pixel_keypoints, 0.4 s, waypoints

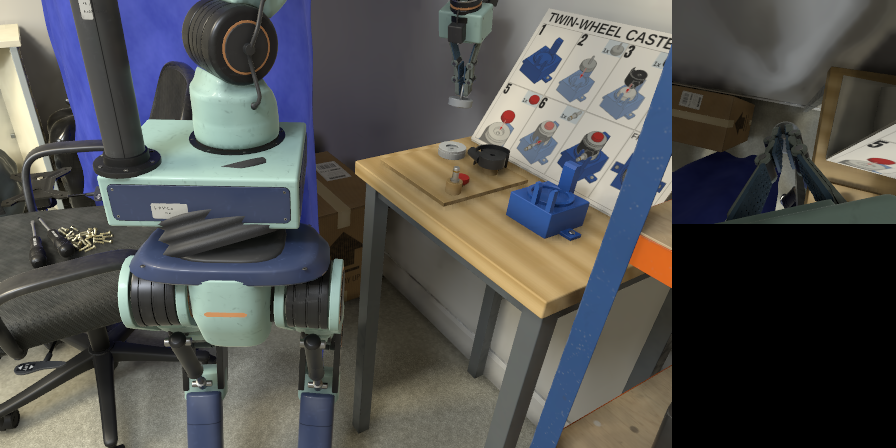R 291 -316 1170, 15 69 71, 81 32 -49, 6. Base. Camera 1250, 2 -85 -52

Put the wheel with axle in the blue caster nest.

R648182386646264395654267394 B500500500
